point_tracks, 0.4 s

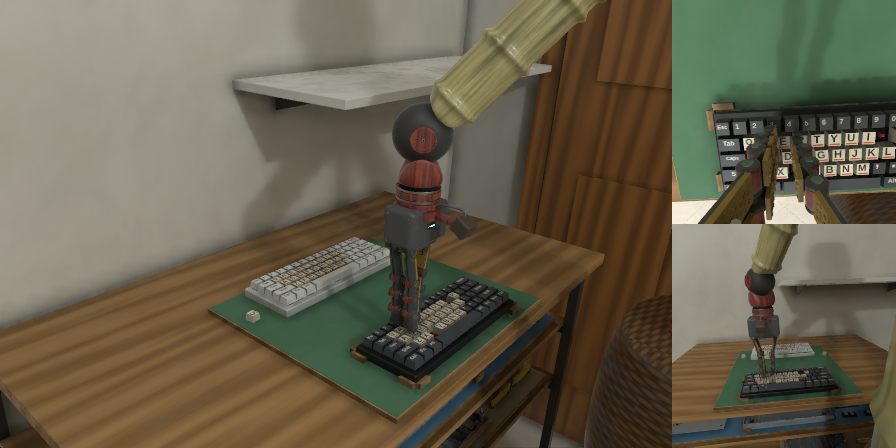R 112 135 881, -2 93 37, 67 -26 69, 13. Camera 512, 2 -93 -37
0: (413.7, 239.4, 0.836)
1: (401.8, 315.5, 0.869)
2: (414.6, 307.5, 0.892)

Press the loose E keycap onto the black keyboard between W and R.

0: (413.5, 239.4, 0.836)
1: (404.2, 313.9, 0.874)
2: (411.9, 309.1, 0.888)
